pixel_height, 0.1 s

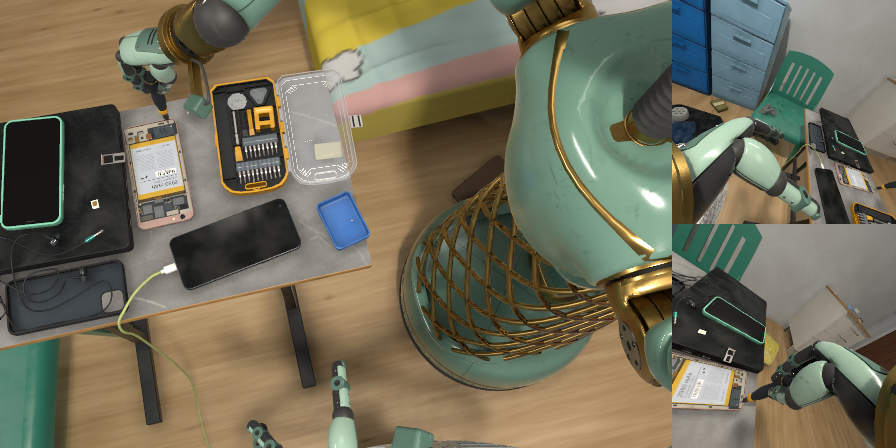R -224 732 410, -9 100 1, -95 -9 31, 4, tips 13 31 104, 20 47 105, 5 49 105. L -34 641 27, -38 45 81, 78 -32 54, 81, tips 13 10 103, 18 -89 104, 3 -89 105. Camera 853, 0 95 30, 100 0 0

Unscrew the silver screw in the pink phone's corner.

R152085119499548501496t501509497i499495498m500495497 L297401212500500500500
